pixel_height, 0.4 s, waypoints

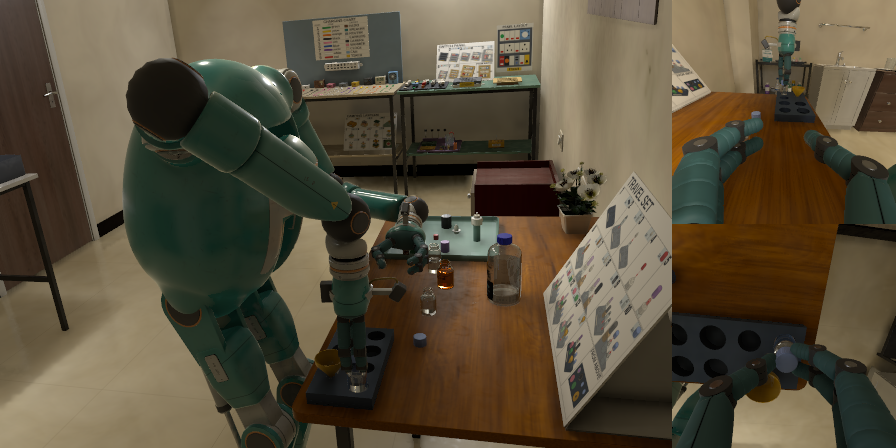R -12 513 798, -1 100 -1, -10 -1 -99, 13, tips 0 -15 145, 12 15 146, -12 15 146. L 86 507 1132, -28 16 -95, -96 0 28, 44, tips 0 31 145, 12 -31 147, -12 -30 146. Base. Camera 587, -3 34 94, 100 8 0

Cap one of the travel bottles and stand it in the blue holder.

R356360067500500500487t500525487i500480491m500478490 L396263080500500500501t500501500i500499500m500500500 B500500500
